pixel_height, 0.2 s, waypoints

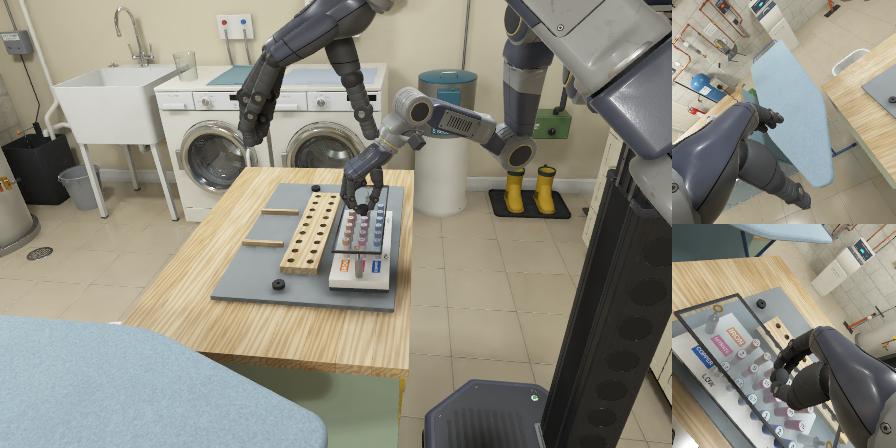R 39 488 909, 0 100 0, -98 0 -22, 15, tips 15 32 124, 24 61 125, 7 62 126, -10 42 56, -22 42 51. L -31 155 464, 0 100 0, 99 0 -15, 96, tips 15 12 123, 21 -106 124, 4 -106 125, -13 -107 122, -28 -104 102. Base. Camera 627, -2 50 86, 100 5 0

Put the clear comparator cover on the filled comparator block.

R363205139500500500485t503527489i498488496m499485493r500500500l500500500 L312128471500500500500
